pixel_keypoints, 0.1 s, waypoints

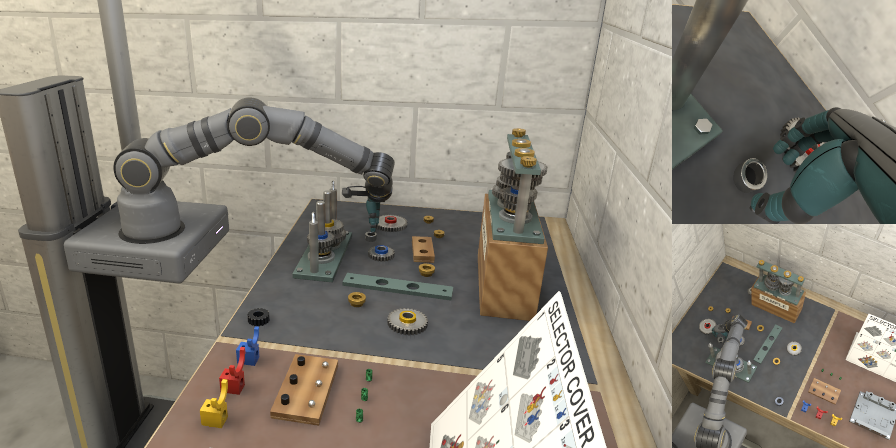R 98 1 1482, 0 91 41, 10 -41 91, 40, tips 13 13 104, 20 66 105, 5 65 105. Base. Camera 1478, 0 -91 -41

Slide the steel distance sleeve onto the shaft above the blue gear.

R534449511534518513535506508t500500500i500500500m500500500 B499499500
